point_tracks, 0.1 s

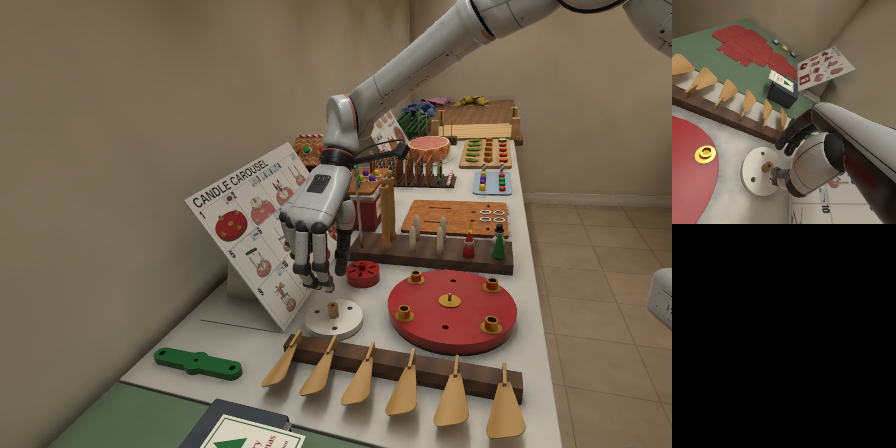R -8 91 729, 9 92 38, -54 36 -76, 34, tips 21 39 176, 34 94 178, 9 94 178, -14 57 93, -31 55 85. Base. Camera 485, -10 -91 -41
0: (324.2, 211.3, 0.684)
1: (338.7, 266.3, 0.749)
2: (322.5, 279.7, 0.709)
3: (0.021, 0.039, 0.176)
4: (0.034, 0.094, 0.178)
5: (0.009, 0.094, 0.178)
6: (-0.014, 0.057, 0.093)
7: (-0.031, 0.055, 0.085)
base: (0.000, 0.000, 0.000)

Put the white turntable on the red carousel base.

0: (324.1, 220.6, 0.688)
1: (338.0, 274.5, 0.754)
2: (321.8, 288.2, 0.713)
4: (0.034, 0.094, 0.177)
6: (-0.014, 0.057, 0.094)
7: (-0.030, 0.055, 0.085)
